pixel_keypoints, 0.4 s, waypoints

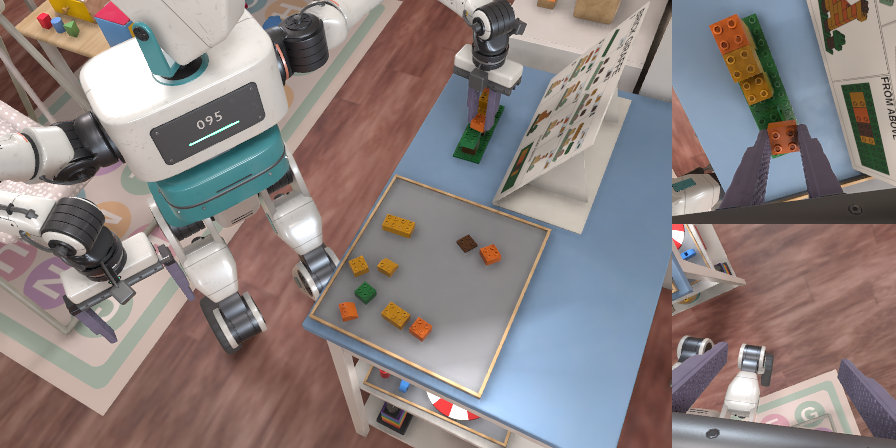R -308 147 960, 11 56 82, -86 47 -20, 128. L 319 -230 1280, 11 56 82, 77 47 -43, 30. Camera 1829, -11 -55 -82

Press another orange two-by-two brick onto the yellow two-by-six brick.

R284579501 L649258526648322530640319518
